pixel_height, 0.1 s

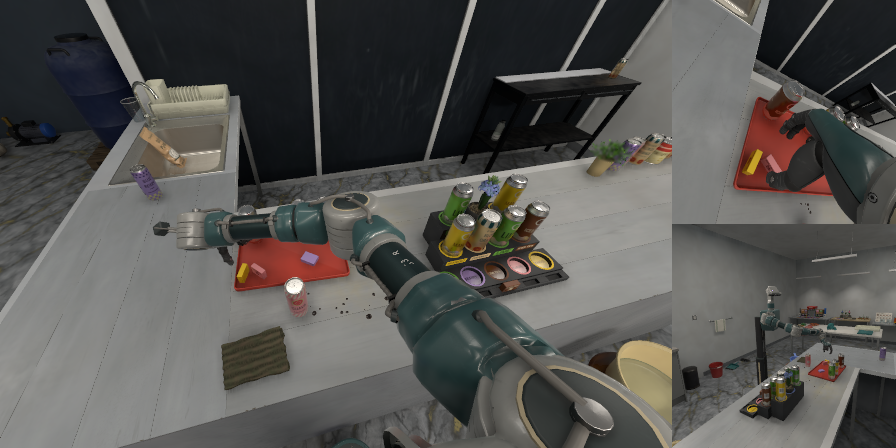R -282 582 457, 0 100 0, 12 0 99, 63, tips 15 8 124, 24 86 126, 7 85 126, -10 41 66, -22 39 60. Base. Head -28 46. Camera 717, 0 72 69, 100 0 0

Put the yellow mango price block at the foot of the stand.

R236248135500500500501t500500500i500500500m500500500r500500500l500500499 B500501502 E499500
